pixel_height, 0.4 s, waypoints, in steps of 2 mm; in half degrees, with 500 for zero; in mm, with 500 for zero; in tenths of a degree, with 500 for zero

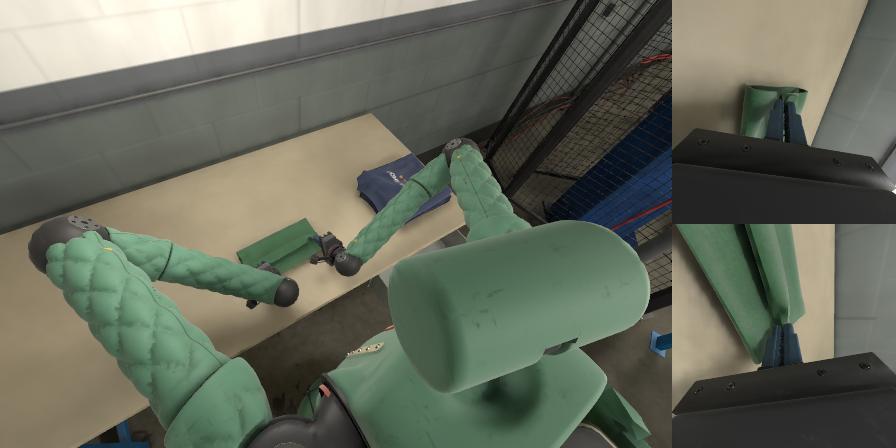R 18 992 611, -49 50 72, -28 -87 41, 4. L -198 989 466, -59 57 57, -33 -81 48, 4. Base. Camera 1828, 7 82 57, 100 -9 0

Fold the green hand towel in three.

R317238420500500500520 L253271421501500500520 B500500500
